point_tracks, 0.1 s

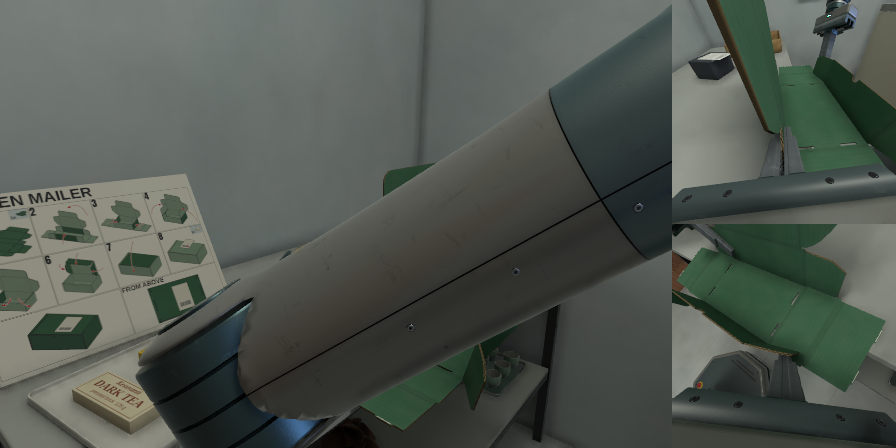R 390 163 923, -49 87 7, 22 4 97, 0. L 89 176 815, 56 37 74, 76 12 -64, 3. Base. Camera 1161, 1 -97 -24
0: (561.2, 252.8, 0.914)
1: (530.5, 305.1, 0.913)
2: (528.7, 303.8, 0.933)
10: (348.7, 306.3, 0.726)
11: (390.8, 324.0, 0.808)
12: (380.3, 320.7, 0.822)
base: (0.000, 0.000, 0.000)

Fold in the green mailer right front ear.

0: (533.7, 247.9, 0.930)
1: (508.3, 301.6, 0.923)
2: (507.0, 300.9, 0.943)
10: (348.6, 306.6, 0.727)
11: (390.1, 324.7, 0.809)
12: (380.8, 321.7, 0.822)
